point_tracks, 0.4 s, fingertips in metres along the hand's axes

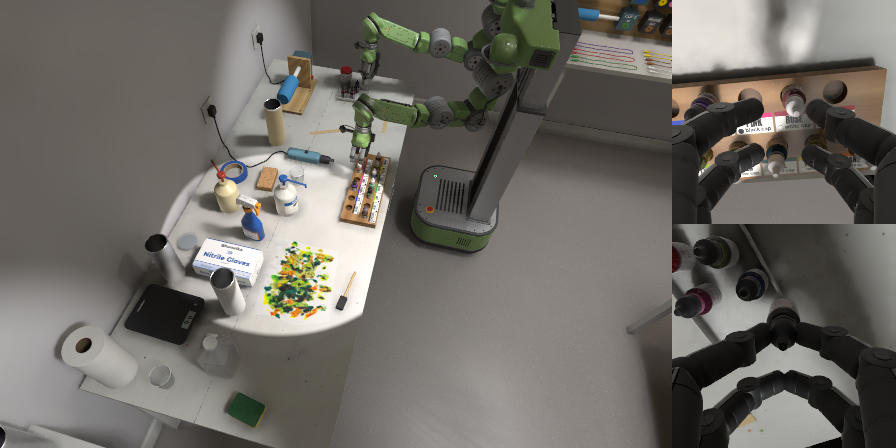R 156 -716 2002, -1 57 82, 62 -64 46, 11, tips 19 -14 146, 18 14 146, -18 5 143, -18 -5 143. L 95 -270 1667, -3 56 83, 35 -77 53, 28, tips 19 22 147, 18 -22 146, -18 -22 146, -18 22 146. Base. Camera 1328, 1 -58 -82
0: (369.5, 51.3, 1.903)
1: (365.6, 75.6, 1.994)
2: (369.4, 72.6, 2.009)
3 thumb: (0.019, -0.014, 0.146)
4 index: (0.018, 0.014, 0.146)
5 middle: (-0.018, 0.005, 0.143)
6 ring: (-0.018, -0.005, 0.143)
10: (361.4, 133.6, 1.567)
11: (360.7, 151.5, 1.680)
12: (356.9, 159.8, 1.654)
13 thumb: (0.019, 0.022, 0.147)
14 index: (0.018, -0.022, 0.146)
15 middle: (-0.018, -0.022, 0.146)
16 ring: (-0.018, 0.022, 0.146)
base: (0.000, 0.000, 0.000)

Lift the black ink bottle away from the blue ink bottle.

0: (372.1, 47.1, 1.955)
1: (368.8, 70.5, 2.049)
2: (371.2, 68.6, 2.058)
3 thumb: (0.019, 0.000, 0.140)
4 index: (0.018, -0.008, 0.136)
5 middle: (-0.018, -0.006, 0.138)
6 ring: (-0.018, 0.007, 0.137)
10: (360.2, 115.2, 1.629)
11: (360.3, 134.0, 1.741)
12: (355.3, 141.2, 1.717)
14 index: (0.018, -0.022, 0.147)
16 ring: (-0.018, 0.021, 0.146)
